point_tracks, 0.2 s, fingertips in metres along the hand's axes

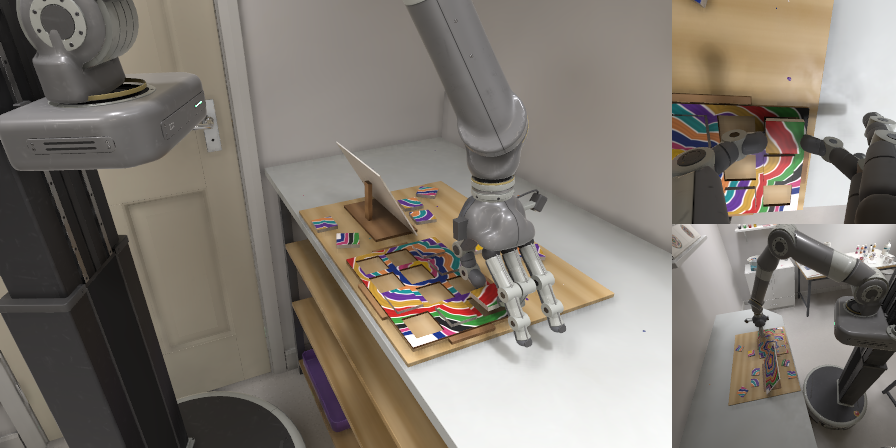R 252 114 743, 13 90 42, 36 35 -86, 39, tips 0 -32 158, 30 108 170, 0 30 160, -30 108 169. Base. Camera 1369, -4 -88 -48
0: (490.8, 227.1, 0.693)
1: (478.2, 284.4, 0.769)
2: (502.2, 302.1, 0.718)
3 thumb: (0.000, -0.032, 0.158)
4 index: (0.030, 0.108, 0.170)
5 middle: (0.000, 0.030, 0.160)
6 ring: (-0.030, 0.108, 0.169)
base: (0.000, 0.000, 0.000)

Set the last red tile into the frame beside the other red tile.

0: (489.9, 229.1, 0.695)
1: (480.4, 288.3, 0.765)
2: (498.3, 301.5, 0.726)
3 thumb: (0.000, -0.031, 0.157)
5 middle: (0.000, 0.027, 0.159)
6 ring: (-0.030, 0.109, 0.168)
